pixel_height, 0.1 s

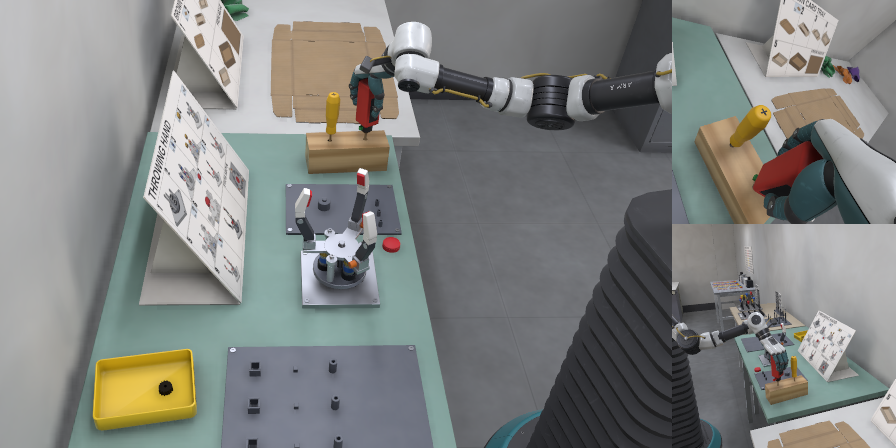R 116 846 1378, 0 100 1, -60 -1 80, 46, tips 15 16 124, 21 77 126, 4 77 125, -13 78 122, -28 79 109. Base. Camera 1013, 4 66 75, 100 -6 0

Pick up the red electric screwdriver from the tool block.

R365104167500500500491t500504500i500494500m500495500r500495500l500495500 B500500500
